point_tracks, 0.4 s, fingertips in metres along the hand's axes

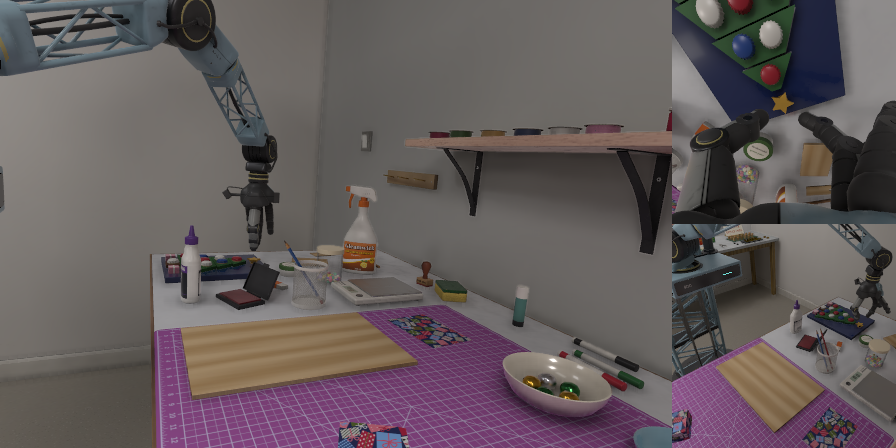R -244 51 1280, -7 99 15, -4 -16 99, 40, tips 0 -33 176, 30 124 158, 0 30 178, -30 123 159. Camera 344, 7 -99 -15
0: (256.5, 200.6, 1.262)
1: (253.2, 241.9, 1.251)
2: (256.2, 238.0, 1.310)
3 thumb: (0.000, -0.033, 0.176)
4 index: (0.030, 0.124, 0.158)
5 middle: (0.000, 0.030, 0.178)
6 ring: (-0.030, 0.123, 0.159)

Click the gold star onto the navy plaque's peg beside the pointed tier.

0: (252.4, 178.9, 1.222)
1: (248.8, 221.2, 1.211)
2: (252.1, 218.3, 1.269)
3 thumb: (0.000, -0.033, 0.175)
4 index: (0.030, 0.125, 0.157)
5 middle: (0.000, 0.031, 0.178)
6 ring: (-0.030, 0.124, 0.157)
